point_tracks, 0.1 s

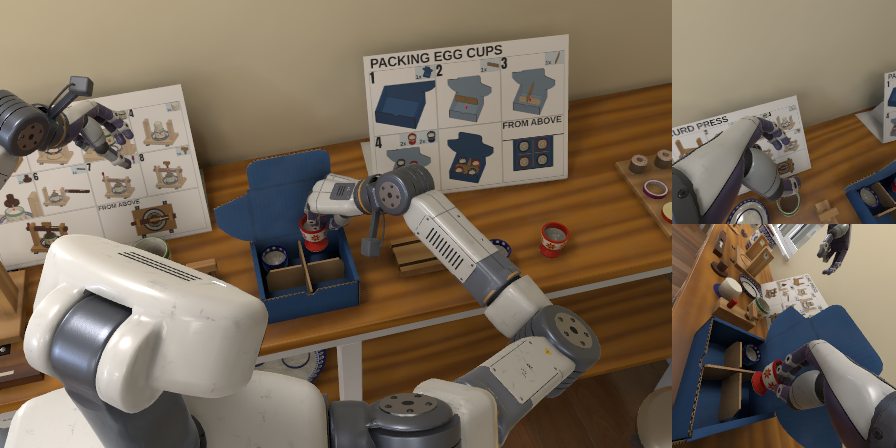R -20 1 1243, -12 40 91, -94 -34 3, 0, tips 14 39 124, 24 52 125, 7 52 126, -10 43 56, -22 42 51. L -349 -124 1136, 51 48 71, 23 72 -66, 50, tips 15 -14 125, 24 -79 126, 6 -79 125, -10 -40 66, -22 -40 60. Base. Camera 1065, -3 -67 -74
0: (331.5, 194.3, 1.133)
1: (329.0, 225.2, 1.242)
2: (318.6, 221.4, 1.243)
3: (0.014, 0.039, 0.124)
4: (0.024, 0.052, 0.125)
5: (0.007, 0.052, 0.126)
6: (-0.010, 0.043, 0.056)
7: (-0.022, 0.042, 0.051)
10: (64.3, 103.0, 1.050)
11: (122.8, 161.2, 1.113)
12: (121.4, 133.8, 1.159)
13: (0.015, -0.014, 0.125)
14: (0.024, -0.079, 0.126)
15: (0.006, -0.079, 0.125)
16: (-0.010, -0.040, 0.066)
17: (-0.022, -0.040, 0.060)
base: (0.000, 0.000, 0.000)

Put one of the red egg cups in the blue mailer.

0: (331.4, 194.3, 1.133)
1: (328.9, 225.2, 1.242)
2: (318.4, 221.4, 1.243)
3: (0.016, 0.066, 0.112)
4: (0.021, 0.041, 0.120)
5: (0.005, 0.039, 0.119)
6: (-0.010, 0.042, 0.056)
7: (-0.021, 0.041, 0.052)
10: (64.1, 103.1, 1.050)
11: (122.7, 161.3, 1.113)
12: (121.3, 133.8, 1.159)
13: (0.015, -0.014, 0.124)
14: (0.024, -0.078, 0.125)
16: (-0.010, -0.040, 0.067)
17: (-0.021, -0.039, 0.060)
